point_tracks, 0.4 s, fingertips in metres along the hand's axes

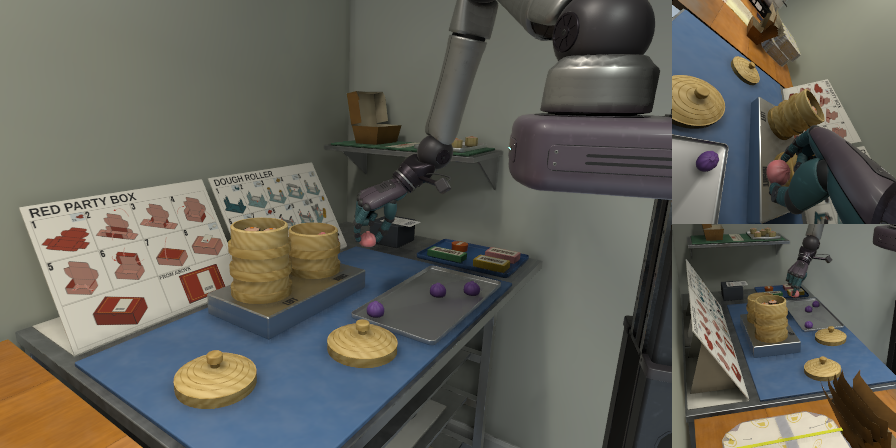R 73 29 1051, -21 88 42, -92 -3 -40, 19, tips 15 23 124, 15 70 125, 7 43 69, -10 41 61, -21 41 55. Base. Camera 471, 1 -97 -26
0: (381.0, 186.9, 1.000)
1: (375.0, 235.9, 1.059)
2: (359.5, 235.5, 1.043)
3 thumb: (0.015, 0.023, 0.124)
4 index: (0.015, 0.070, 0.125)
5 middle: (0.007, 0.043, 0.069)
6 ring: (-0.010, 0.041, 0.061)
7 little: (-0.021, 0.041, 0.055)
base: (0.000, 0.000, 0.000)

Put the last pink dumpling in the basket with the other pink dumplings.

0: (341.0, 167.5, 1.055)
1: (333.0, 215.2, 1.109)
2: (324.2, 215.2, 1.096)
3 thumb: (0.015, 0.026, 0.123)
4 index: (0.015, 0.067, 0.125)
5 middle: (0.006, 0.043, 0.070)
